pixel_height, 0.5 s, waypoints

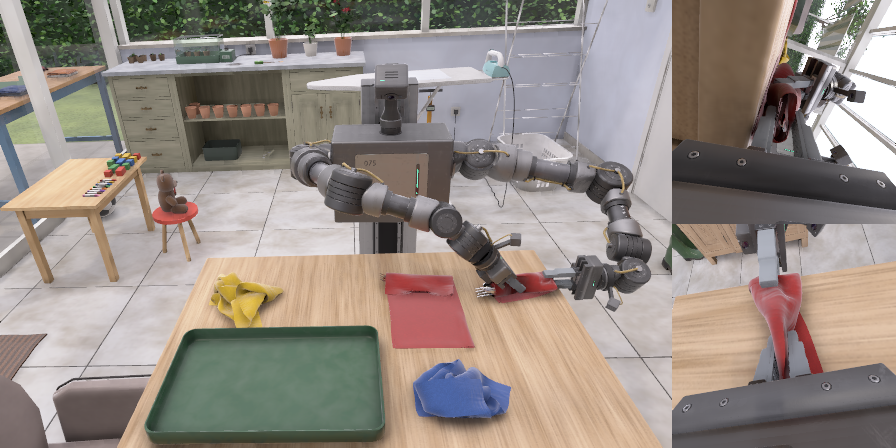R 433 735 992, 70 71 8, 10 1 -99, 12. L 509 726 1002, -100 0 0, 0 -100 -8, 22. Base. Camera 756, -2 48 88, 100 4 0

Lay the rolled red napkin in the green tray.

R517284021500500500498 L561277031500500500499
